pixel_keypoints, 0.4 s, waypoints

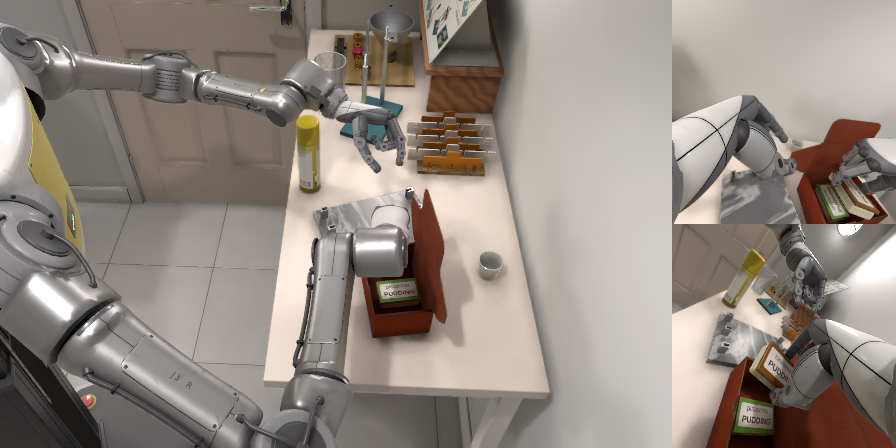R 97 43 1144, 14 47 87, 14 -88 45, 29, tips 13 18 134, 16 78 135, 7 48 68, -11 47 60. L 103 -123 1188, 30 95 -3, -95 30 -3, 17, tips 15 -27 134, 17 -72 136, 6 -47 80, -11 -43 72. Base. Camera 1011, 0 -67 -74

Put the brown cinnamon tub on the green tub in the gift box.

R544506520565570503562549503t499515498i502485497m500500500r500499500 L571326497568417502583415503t500498500i499501500m500500500r500500499 B500500500
